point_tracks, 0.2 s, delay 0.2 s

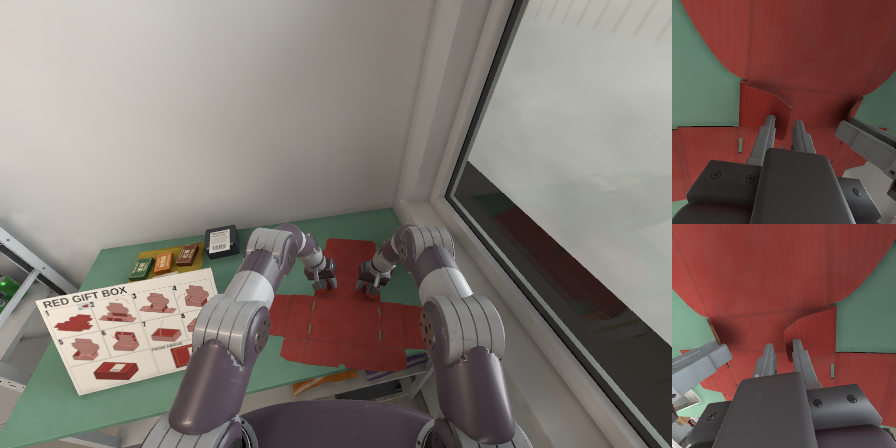R 97 224 947, -30 63 72, 95 27 16, 26. L -23 216 955, 31 67 68, 95 -16 -28, 26. Base. Camera 870, 0 -72 -70
0: (376.1, 268.8, 0.861)
1: (356.2, 284.4, 0.943)
2: (368.3, 287.3, 0.951)
10: (316.6, 264.5, 0.874)
11: (334.7, 282.6, 0.948)
12: (322.6, 283.9, 0.961)
base: (0.000, 0.000, 0.000)

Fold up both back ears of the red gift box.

0: (381.1, 262.6, 0.836)
1: (362.7, 280.2, 0.920)
2: (375.4, 282.7, 0.925)
10: (312.9, 257.8, 0.849)
11: (329.1, 277.6, 0.928)
12: (316.4, 278.3, 0.938)
